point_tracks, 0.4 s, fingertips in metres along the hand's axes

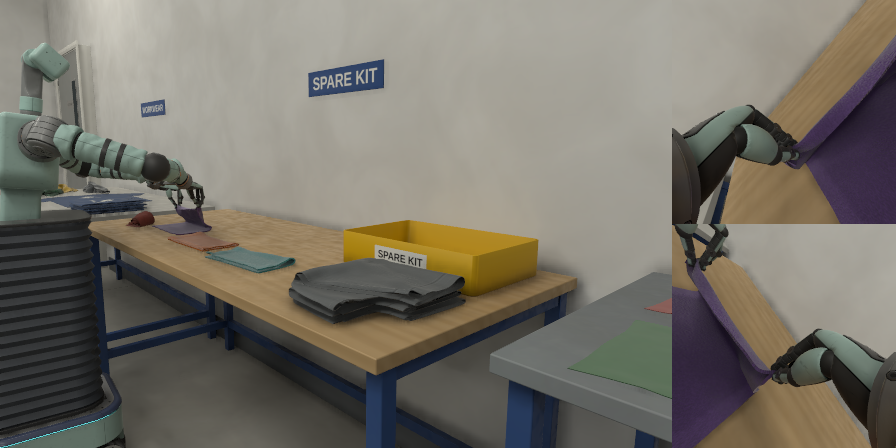R -552 -78 1964, 13 91 39, 46 -40 79, 0, tips 11 36 105, 19 43 106, 4 36 104. L -697 -86 2155, 22 93 30, -79 35 -50, 0, tips 13 -31 106, 19 -43 106, 4 -43 106. Base. Camera 349, 0 -99 -16
0: (190.3, 175.2, 1.917)
1: (195.8, 204.5, 1.956)
2: (199.2, 202.7, 1.971)
3 thumb: (0.011, 0.036, 0.105)
4 index: (0.019, 0.043, 0.106)
5 middle: (0.004, 0.036, 0.104)
10: (168.0, 177.6, 2.119)
11: (174.7, 204.3, 2.150)
12: (179.1, 202.8, 2.160)
13 thumb: (0.013, -0.031, 0.106)
14 index: (0.019, -0.043, 0.106)
15 middle: (0.004, -0.043, 0.106)
base: (0.000, 0.000, 0.000)

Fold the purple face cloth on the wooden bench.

0: (182.8, 180.8, 1.896)
1: (190.4, 209.5, 1.943)
2: (193.8, 207.2, 1.958)
3 thumb: (0.016, 0.062, 0.092)
4 index: (0.016, 0.025, 0.097)
5 middle: (0.005, 0.030, 0.101)
10: (161.4, 181.7, 2.104)
11: (170.6, 207.8, 2.140)
12: (174.8, 205.9, 2.150)
13 thumb: (0.016, -0.057, 0.095)
14 index: (0.016, -0.027, 0.099)
15 middle: (0.004, -0.035, 0.101)
